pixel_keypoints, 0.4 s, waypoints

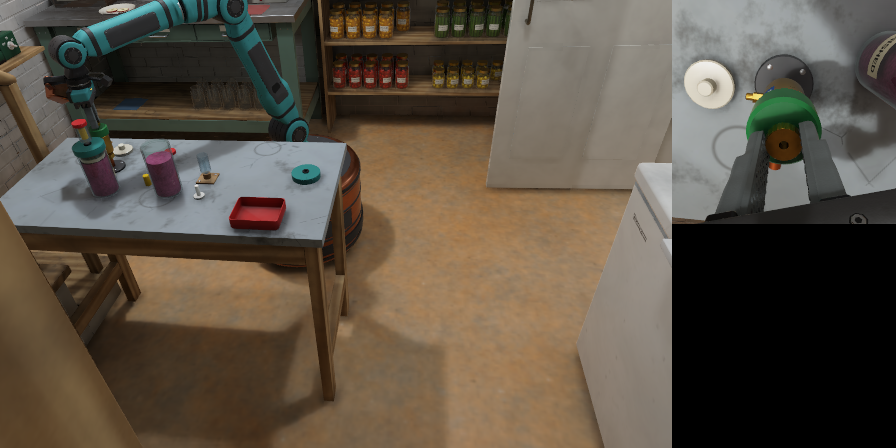R -763 -322 1611, 6 78 62, 22 60 -77, 24. Base. Camera 1674, -6 -78 -62

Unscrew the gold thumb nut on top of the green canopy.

R246294500256346493264348507 B500500500
